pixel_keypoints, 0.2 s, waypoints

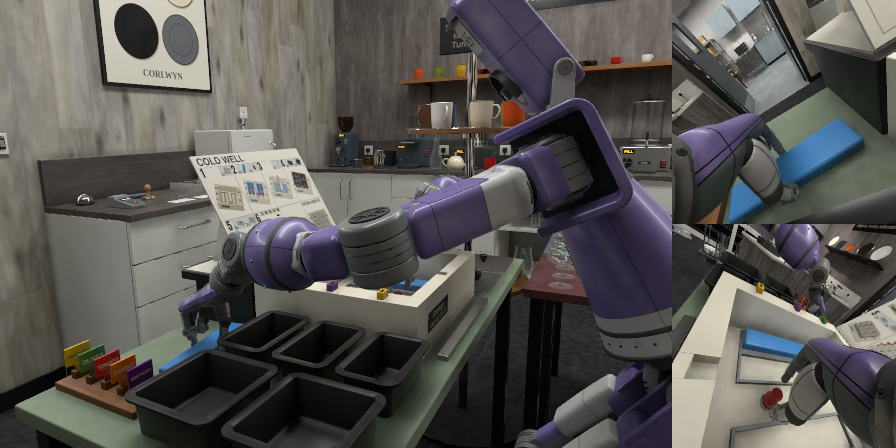R 142 143 1102, -2 99 16, -86 7 -51, 21, tips 15 21 124, 15 72 126, 7 43 73, -10 40 65. L -249 231 931, -1 98 20, 93 8 -35, 28, tips 15 -17 124, 15 -76 125, 6 -44 68, -10 -40 60. Base. Camera 426, -2 -98 -19

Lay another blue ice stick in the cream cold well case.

R566475551573546549554549554t500500500i500500500m500501501r500501499 L367547485378639488363635483t501482497i502518496m500500497r500499497 B499500500
